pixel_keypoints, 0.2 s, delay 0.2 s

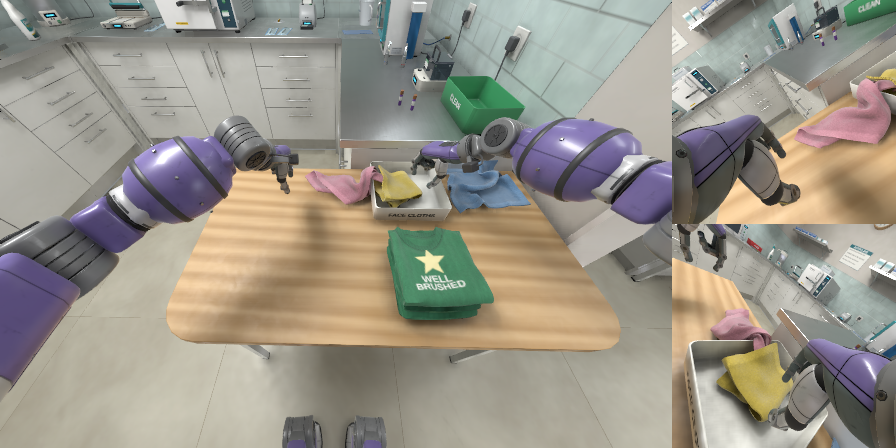R 247 -133 640, -8 52 85, -59 -71 38, 27, tips 15 17 124, 15 76 126, 6 44 74, -10 40 66. L -129 -116 604, 6 55 83, -5 83 -55, 27, tips 15 -17 125, 15 -76 126, 6 -43 74, -10 -40 66. Base. Head 0 52. Camera 1308, 0 -62 -78

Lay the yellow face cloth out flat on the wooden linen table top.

R603386517588441520579428515t500500500i500500500m500500500r500500499 L471371522477435521474421513t500500500i500500500m500500500r500500500 B500500500
